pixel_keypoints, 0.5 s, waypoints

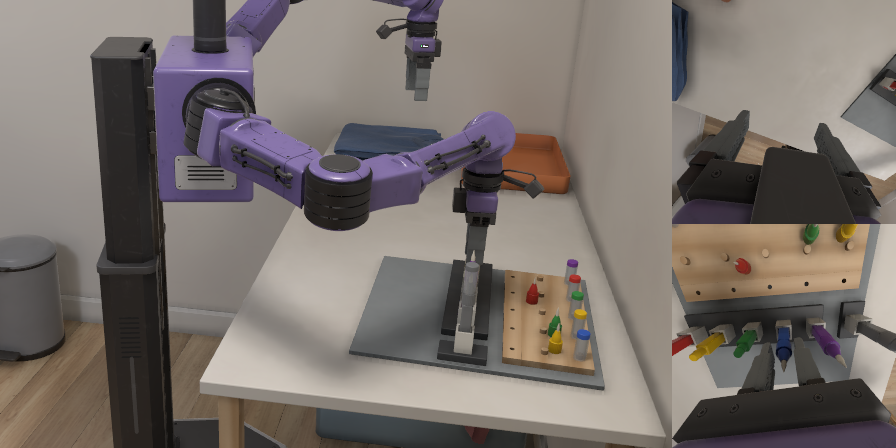R 243 50 1403, -4 92 38, -10 37 -92, 30. L 183 -305 1815, -4 92 38, 11 38 -92, 94. Base. Camera 1506, 4 -92 -38

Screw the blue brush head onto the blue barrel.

R643447500622538491650546510 L583220500 B500500500
